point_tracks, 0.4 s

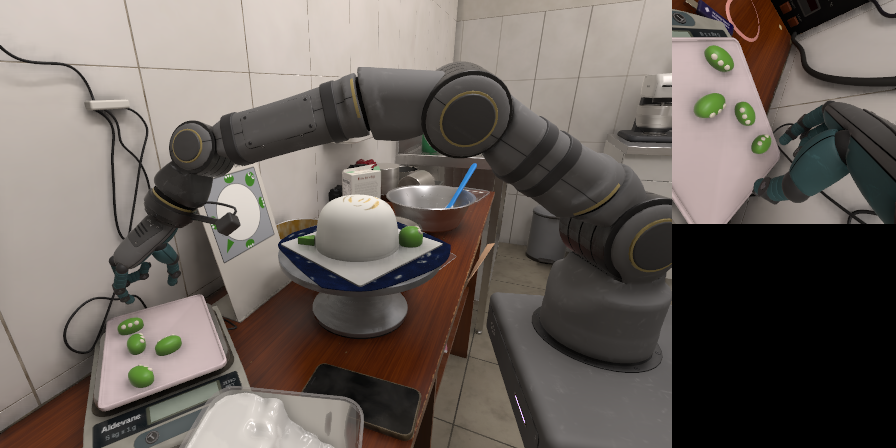R -265 92 498, -13 76 64, -76 34 -56, 29, tips 13 10 105, 13 68 106, 5 36 62. Base. Camera 1182, -3 -93 -35
0: (129.0, 223.4, 0.421)
1: (167.3, 279.7, 0.511)
2: (130.9, 294.9, 0.484)
3: (0.013, 0.010, 0.105)
4: (0.013, 0.068, 0.106)
5: (0.005, 0.036, 0.062)
base: (0.000, 0.000, 0.000)

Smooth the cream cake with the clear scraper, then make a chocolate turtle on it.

0: (103.0, 247.4, 0.404)
1: (142.8, 299.5, 0.496)
2: (101.8, 312.1, 0.470)
3: (0.013, 0.010, 0.104)
